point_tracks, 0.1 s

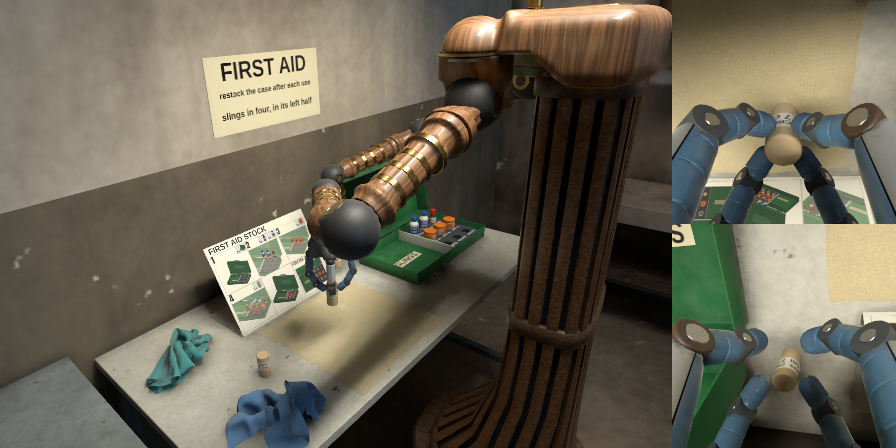R 38 71 1719, 18 83 52, -98 14 11, 48, tips 0 -33 179, 34 0 179, 0 34 179, -34 0 179. L -12 179 1328, 5 92 40, 3 40 -92, 28, tips 0 23 178, 24 0 178, 0 -24 178, -24 0 178. Base. Camera 1678, -5 -92 -40
0: (339.6, 215.0, 1.656)
1: (353.9, 240.7, 1.715)
2: (336.1, 243.2, 1.722)
3: (0.000, -0.033, 0.179)
4: (0.034, 0.000, 0.179)
5: (0.000, 0.034, 0.179)
6: (-0.034, 0.000, 0.179)
10: (328.6, 247.5, 1.281)
11: (331.1, 288.8, 1.306)
12: (330.7, 280.2, 1.350)
13: (0.000, 0.023, 0.178)
14: (0.024, 0.000, 0.178)
15: (0.000, -0.024, 0.178)
16: (-0.024, 0.000, 0.178)
base: (0.000, 0.000, 0.000)

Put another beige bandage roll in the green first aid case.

0: (332.6, 213.5, 1.686)
1: (346.6, 238.9, 1.745)
2: (329.0, 241.2, 1.752)
4: (0.033, 0.000, 0.179)
6: (-0.033, 0.000, 0.179)
10: (328.7, 247.6, 1.281)
11: (331.1, 287.5, 1.314)
12: (330.9, 281.6, 1.344)
13: (0.000, 0.015, 0.174)
14: (0.012, -0.001, 0.172)
15: (-0.001, -0.010, 0.171)
16: (-0.011, -0.002, 0.171)
